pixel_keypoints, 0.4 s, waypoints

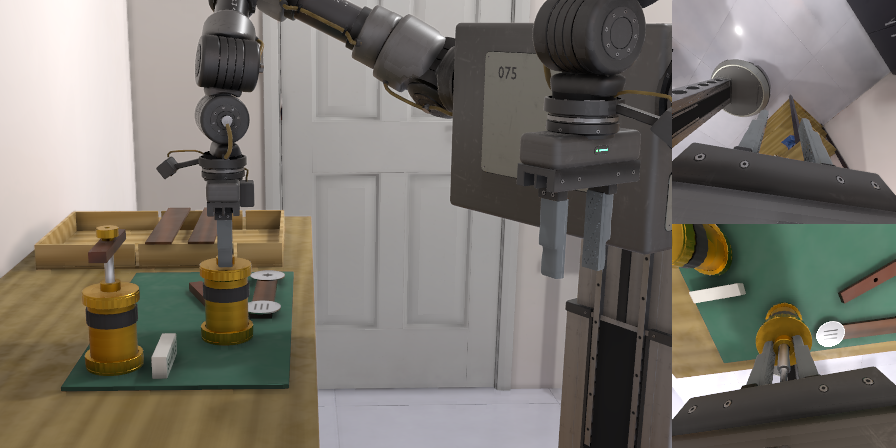R -167 48 1326, 0 97 23, -11 -23 97, 26. L 222 34 823, 0 97 22, -85 12 -52, 43. Base. Camera 483, 0 -97 -23

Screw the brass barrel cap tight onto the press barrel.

R387434501381554508398548493 L743362500 B500500500
